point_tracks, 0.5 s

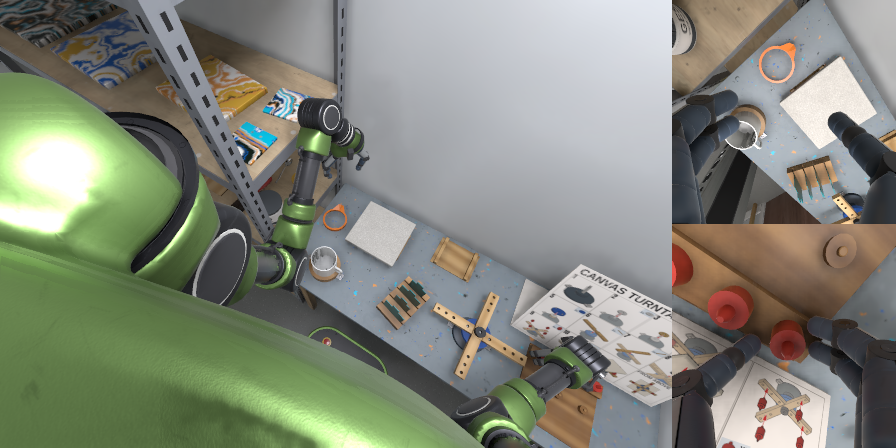R 650 409 844, 0 46 89, -99 10 -5, 38, tips 0 -28 145, 12 27 147, -12 28 147. L 23 -163 809, -4 38 92, 98 -18 12, 74, tips 0 46 145, 12 -45 147, -12 -45 147. Base. Camera 979, 0 -46 -89
0: (575.0, 353.7, 0.738)
1: (553.7, 353.9, 0.846)
2: (535.8, 356.4, 0.843)
3: (0.000, -0.028, 0.145)
4: (0.012, 0.027, 0.147)
5: (-0.012, 0.028, 0.147)
10: (346.2, 141.6, 0.698)
11: (358.1, 165.5, 0.815)
12: (327.4, 170.5, 0.804)
13: (0.000, 0.046, 0.145)
14: (0.012, -0.045, 0.147)
15: (-0.012, -0.045, 0.147)
base: (0.000, 0.000, 0.000)

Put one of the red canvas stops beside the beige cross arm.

0: (574.6, 353.9, 0.739)
1: (551.7, 354.3, 0.846)
2: (537.3, 356.3, 0.844)
3: (0.000, -0.023, 0.145)
4: (0.012, 0.022, 0.147)
5: (-0.012, 0.021, 0.147)
10: (346.3, 141.6, 0.698)
11: (358.2, 165.5, 0.815)
12: (327.4, 170.5, 0.804)
13: (0.000, 0.046, 0.146)
